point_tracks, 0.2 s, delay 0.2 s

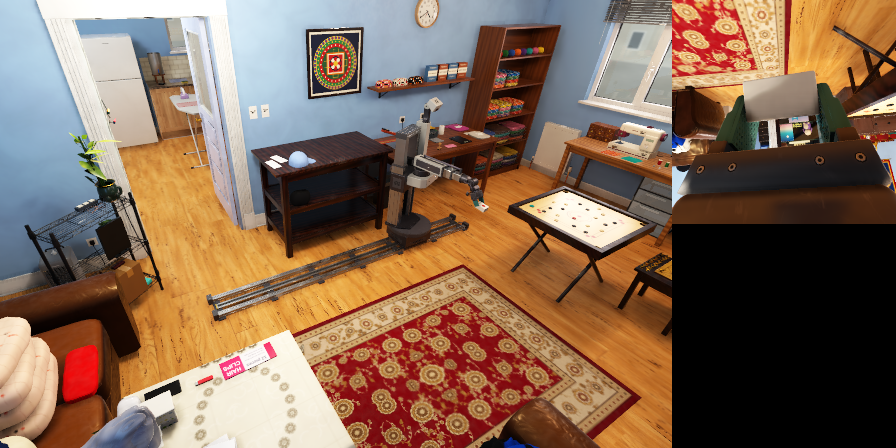R 1178 -167 2956, 32 94 10, 79 -33 52, 62. Base. Camera 1664, 0 -84 -54
0: (474.2, 188.8, 2.943)
1: (475.4, 204.2, 2.934)
2: (481.2, 201.3, 2.977)
base: (0.000, 0.000, 0.000)

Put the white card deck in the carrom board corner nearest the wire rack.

0: (474.1, 188.9, 2.943)
1: (475.6, 204.1, 2.936)
2: (480.8, 201.5, 2.974)
base: (0.039, 0.085, 0.105)
